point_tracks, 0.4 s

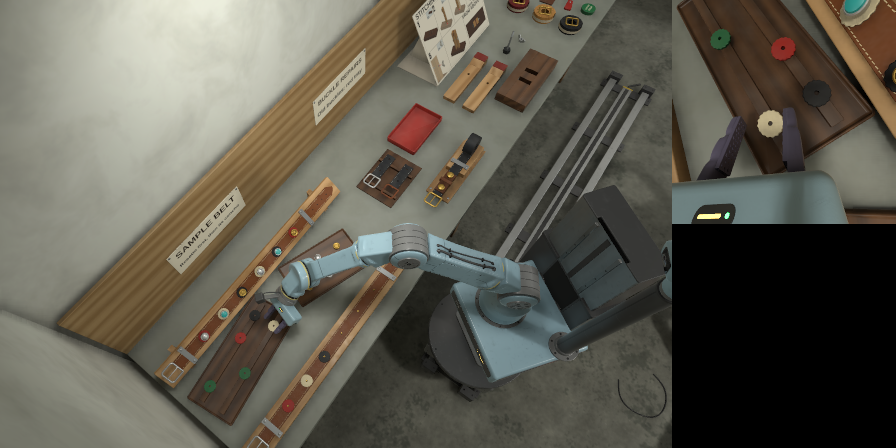R -204 282 1402, -58 71 39, -60 -71 38, 45. Base. Camera 1419, -5 -44 -89
0: (289.4, 290.0, 1.354)
1: (273.8, 324.1, 1.389)
2: (262.1, 307.4, 1.414)
base: (0.000, 0.000, 0.000)

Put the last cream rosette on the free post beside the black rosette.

0: (289.7, 290.7, 1.358)
1: (274.1, 324.6, 1.393)
2: (262.5, 308.0, 1.417)
